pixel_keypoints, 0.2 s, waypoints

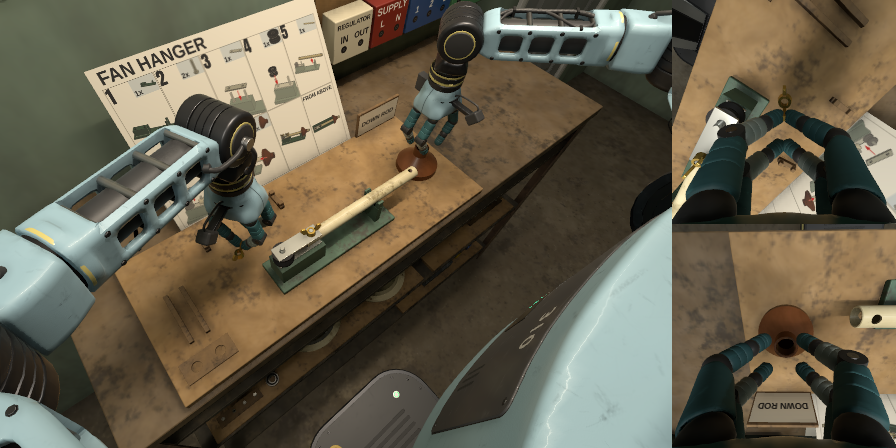R 180 -172 751, -4 53 85, -78 51 -36, 25, tips 19 -21 131, 19 21 131, -19 21 131, -19 -21 131. L -146 14 604, -5 54 84, -95 -28 12, 0, tips 19 7 130, 19 -7 131, -19 -6 130, -19 5 130. Base. Camera 625, 5 -54 -84

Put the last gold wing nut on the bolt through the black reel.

R604297500596364502579380499t500500500i500500500m500500500r500500500 L405425477411500475424497485t500488494i500519489m500516491r500484491 B500500500
